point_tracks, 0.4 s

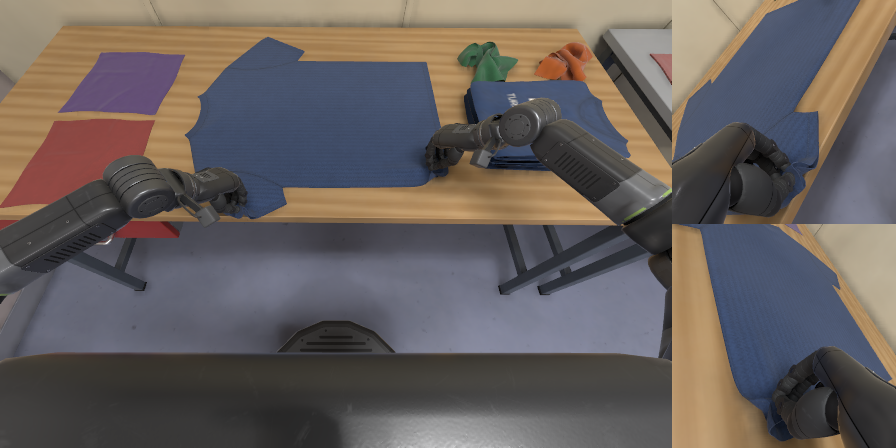R 243 -137 687, 0 47 88, -71 -62 33, 0, tips 17 52 119, 22 56 125, 4 57 125, -12 51 122, -28 53 110. L -223 -33 631, -1 48 88, -50 76 -42, 0, tips 18 -49 120, 20 -62 126, 4 -52 122, -12 -52 122, -28 -54 109. Base. Head 0 60. Camera 1375, 0 -47 -88
0: (454.7, 127.8, 0.581)
1: (439.6, 168.3, 0.683)
2: (432.7, 163.6, 0.690)
3: (0.017, 0.052, 0.119)
4: (0.022, 0.056, 0.125)
5: (0.004, 0.057, 0.125)
6: (-0.012, 0.051, 0.122)
7: (-0.028, 0.053, 0.110)
10: (214.1, 173.7, 0.525)
11: (230.8, 211.3, 0.627)
12: (236.7, 204.7, 0.635)
13: (0.018, -0.049, 0.120)
14: (0.020, -0.062, 0.126)
15: (0.004, -0.052, 0.122)
16: (-0.012, -0.052, 0.122)
17: (-0.028, -0.054, 0.109)
base: (0.000, 0.000, 0.000)
head: (0.001, 1.051)

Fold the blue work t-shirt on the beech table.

0: (459.6, 145.3, 0.558)
1: (443.3, 184.4, 0.661)
2: (436.2, 179.4, 0.668)
3: (0.020, 0.076, 0.103)
4: (0.020, 0.035, 0.114)
5: (0.005, 0.045, 0.119)
10: (208.6, 195.4, 0.503)
11: (227.0, 230.4, 0.604)
12: (233.1, 223.2, 0.613)
13: (0.021, -0.075, 0.103)
14: (0.020, -0.035, 0.115)
15: (0.005, -0.047, 0.119)
